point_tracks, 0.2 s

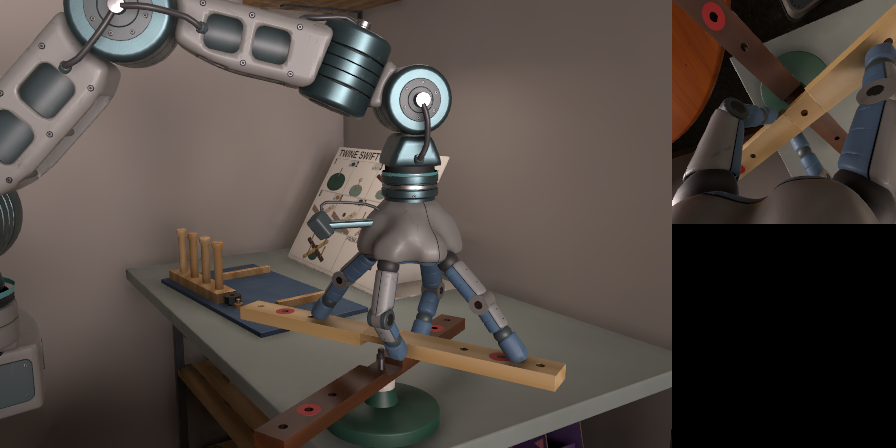R 81 128 707, 2 98 19, 57 -16 81, 29, tips 0 -24 155, 120 0 141, 0 24 156, -121 0 141. Camera 353, -1 -98 -17
0: (408.3, 232.5, 0.684)
1: (397.0, 345.4, 0.687)
2: (417.8, 331.8, 0.726)
3: (0.000, -0.024, 0.155)
4: (0.120, 0.000, 0.141)
5: (0.000, 0.024, 0.156)
6: (-0.121, 0.000, 0.141)

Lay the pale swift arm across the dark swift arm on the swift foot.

0: (408.8, 237.0, 0.684)
1: (400.7, 347.5, 0.693)
2: (415.2, 337.7, 0.721)
3: (0.000, 0.005, 0.137)
4: (0.113, 0.000, 0.146)
5: (0.000, -0.022, 0.119)
6: (-0.114, 0.000, 0.146)
